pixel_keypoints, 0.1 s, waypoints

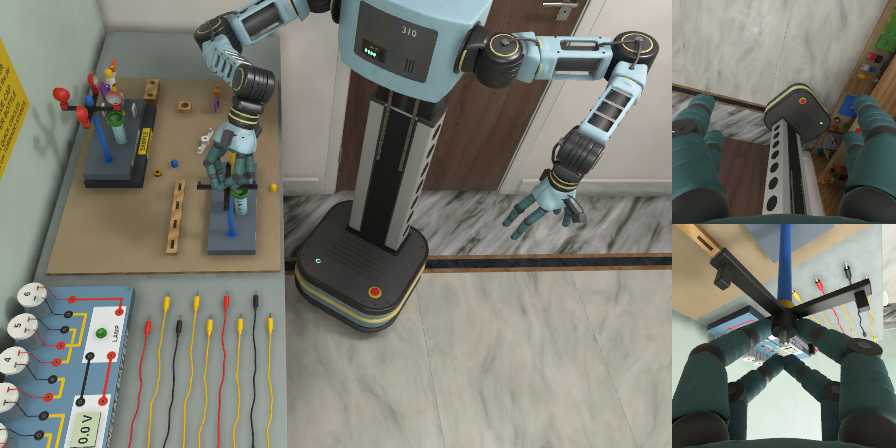R -239 -87 1190, -34 87 35, 88 43 -21, 16, tips 18 -16 130, 19 16 131, -19 5 130, -19 -6 130. L 448 -5 1249, -9 60 79, -94 21 -26, 112, tips 19 66 131, 19 -66 131, -19 -66 131, -19 66 131. Base. Camera 1139, 8 -61 -79

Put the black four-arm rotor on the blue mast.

R403360500379433501396445499t500495500i500505500m500505501r500495500 L720443500674505500723488500 B499500500
